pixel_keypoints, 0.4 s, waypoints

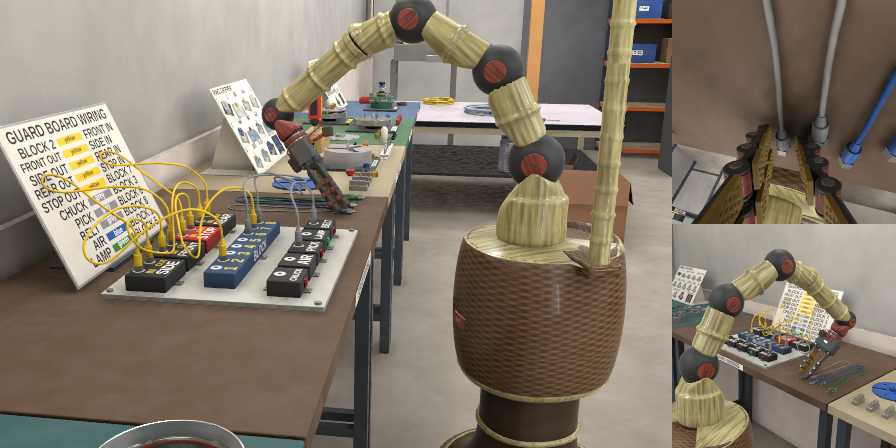R 9 -51 1821, 57 82 -10, 16 1 99, 23. Base. Camera 1322, 1 -96 -27

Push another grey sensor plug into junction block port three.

R476411500502469506504470494 B500500500
